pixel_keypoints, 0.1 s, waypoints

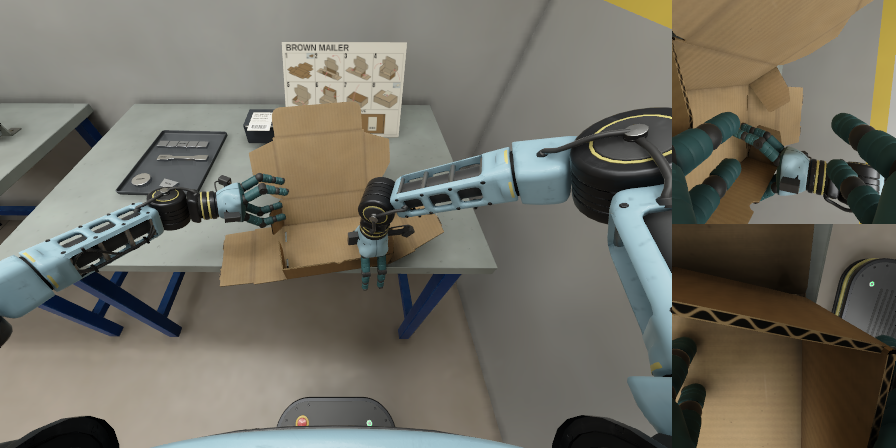R 77 90 653, -1 59 81, 14 80 -59, 112, tips 19 -66 131, 19 66 131, -19 66 131, -19 -66 131. L -132 -57 609, 92 -12 38, 21 -66 -72, 60, tips 19 39 131, 19 -37 131, -19 -39 131, -19 39 131. Base. Head 0 52. Camera 1433, 0 -61 -79

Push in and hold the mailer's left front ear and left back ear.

R535513510524525504536589506t498503502i500500500m500501500r500509503 L386485488444461473441499485i500495500m500500500r500501500 B500500500 E502499
